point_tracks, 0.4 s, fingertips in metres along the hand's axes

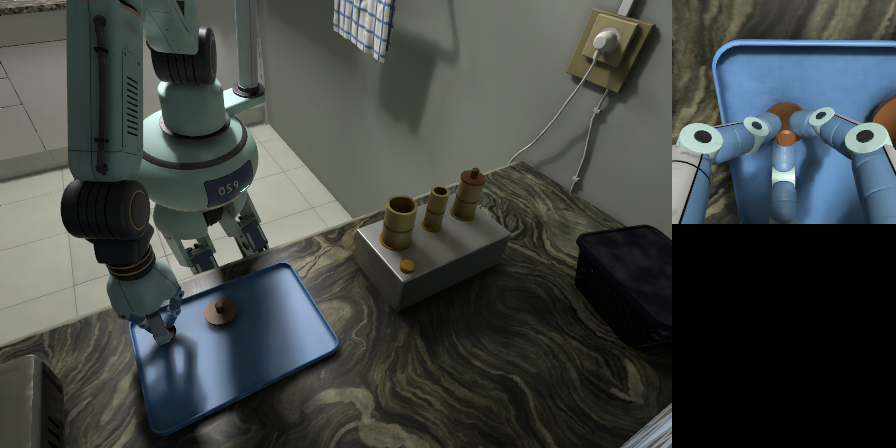R -285 168 655, -4 74 67, 100 3 2, 8, tips 0 -11 146, 12 6 146, -11 6 146. Camera 1453, 3 -75 -67
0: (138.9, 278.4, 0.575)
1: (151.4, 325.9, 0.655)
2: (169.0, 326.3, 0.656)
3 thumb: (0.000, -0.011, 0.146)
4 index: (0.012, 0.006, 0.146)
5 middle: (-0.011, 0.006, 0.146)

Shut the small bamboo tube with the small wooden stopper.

0: (155.3, 247.5, 0.552)
1: (168.9, 300.7, 0.633)
2: (181.8, 301.0, 0.633)
3 thumb: (0.000, -0.001, 0.141)
4 index: (-0.002, -0.001, 0.138)
5 middle: (0.002, -0.001, 0.138)
